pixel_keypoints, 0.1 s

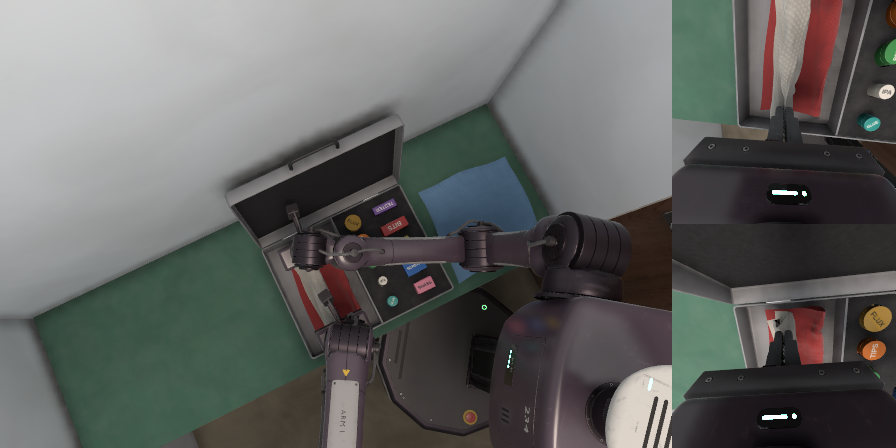R -81 62 1218, -14 5 99, 89 -42 15, 2. L 2 230 1188, -14 6 99, 90 -42 15, 2. Base. Camera 2110, 0 -18 -98

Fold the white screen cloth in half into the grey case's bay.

R472537505464539505470535504 L511658504505644503499649504
